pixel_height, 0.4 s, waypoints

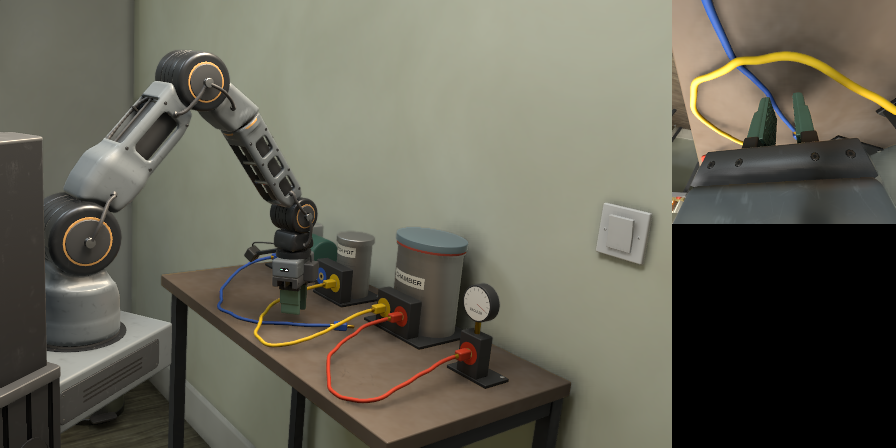R -48 492 1343, 6 100 -2, 31 0 95, 23. Base. Camera 530, 2 23 97, 100 -8 0

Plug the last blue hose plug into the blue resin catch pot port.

R326300060496492486507
